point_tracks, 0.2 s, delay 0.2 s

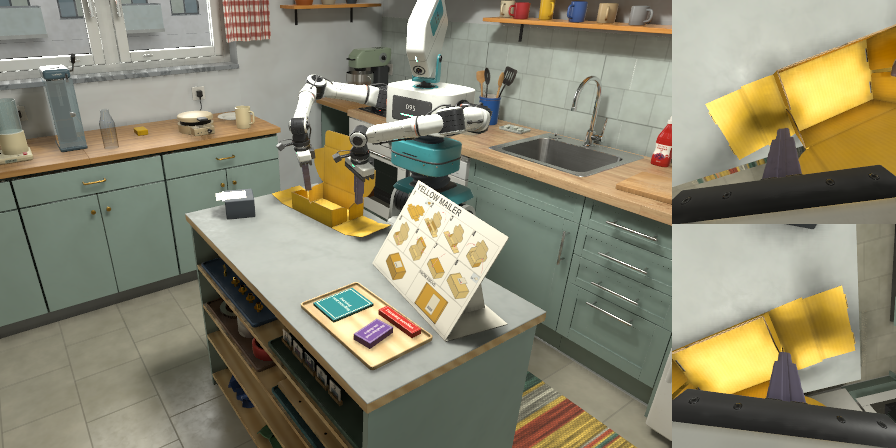R -112 -149 2043, 11 85 51, -19 -48 85, 0. L 83 -88 1860, 1 80 60, -48 -52 71, 0. Base. Camera 808, 0 -90 -43
0: (302.9, 158.6, 1.982)
1: (307.5, 187.0, 2.034)
2: (306.8, 184.9, 2.051)
10: (358.3, 170.9, 1.788)
11: (356.3, 197.8, 1.867)
12: (359.1, 200.4, 1.853)
base: (0.000, 0.000, 0.000)

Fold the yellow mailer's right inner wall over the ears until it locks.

0: (302.8, 160.0, 1.984)
1: (307.4, 188.3, 2.036)
2: (306.7, 186.3, 2.053)
10: (375.3, 183.9, 1.730)
11: (369.0, 210.6, 1.809)
12: (372.4, 213.6, 1.797)
